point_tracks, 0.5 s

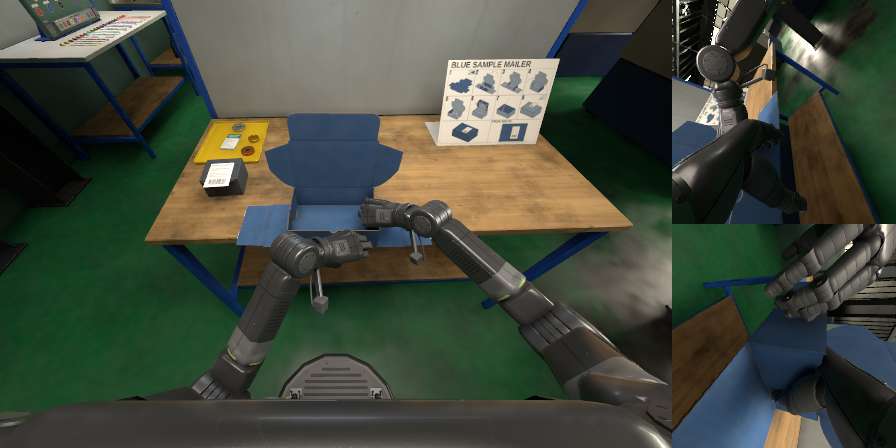R 106 -25 724, -1 -14 99, -100 1 -1, 0, tips 17 35 125, 25 47 124, 5 49 122, -12 48 121, -27 50 109. L 28 93 629, 0 27 96, -95 29 -8, 88, tips 15 5 124, 21 -99 125, 4 -98 125, -12 -99 122, -26 -99 105. Base. Head 0 52. Camera 1428, 0 -61 -79
0: (376.9, 220.1, 0.605)
1: (372.8, 215.0, 0.724)
2: (366.3, 215.0, 0.723)
3: (0.017, 0.035, 0.125)
4: (0.025, 0.047, 0.124)
5: (0.005, 0.049, 0.122)
6: (-0.012, 0.048, 0.121)
7: (-0.027, 0.050, 0.109)
10: (347.6, 250.5, 0.514)
11: (326.1, 263.8, 0.625)
12: (364.6, 251.6, 0.633)
13: (0.015, 0.005, 0.124)
14: (0.021, -0.099, 0.125)
15: (0.004, -0.098, 0.125)
16: (-0.012, -0.099, 0.122)
17: (-0.026, -0.099, 0.105)
base: (0.000, 0.000, 0.000)
head: (-0.001, 0.900)

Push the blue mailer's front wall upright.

0: (377.0, 225.9, 0.615)
1: (373.3, 220.6, 0.734)
2: (366.9, 220.8, 0.734)
3: (0.019, 0.070, 0.109)
4: (0.020, 0.037, 0.118)
5: (0.005, 0.047, 0.121)
6: (-0.012, 0.045, 0.120)
10: (334.7, 257.1, 0.501)
11: (320.0, 266.9, 0.616)
12: (352.7, 256.9, 0.619)
13: (0.015, -0.006, 0.124)
14: (0.021, -0.088, 0.125)
15: (0.004, -0.087, 0.125)
16: (-0.013, -0.090, 0.122)
17: (-0.029, -0.090, 0.109)
